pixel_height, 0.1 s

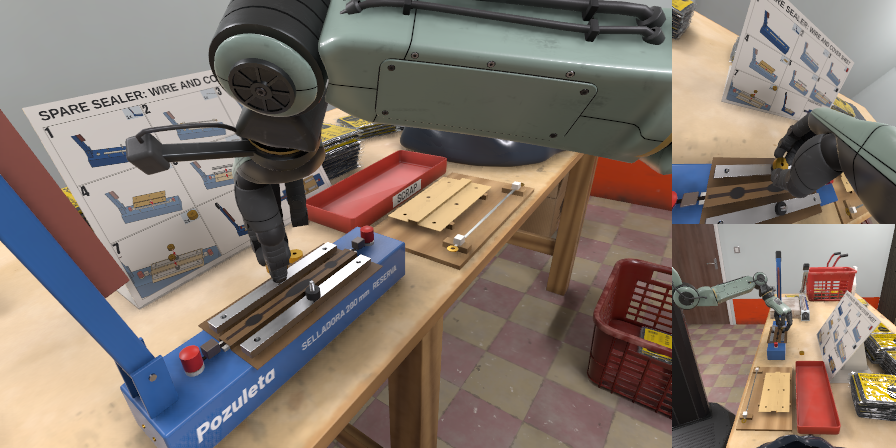R -91 251 392, 1 100 0, -29 0 96, 16, tips 20 39 148, 31 74 150, 8 73 150, -13 48 75. Base. Camera 352, -4 48 88, 100 9 0

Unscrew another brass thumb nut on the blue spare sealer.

R274256101500465501485t500514496i499494498m500493497r500500497 B500500500
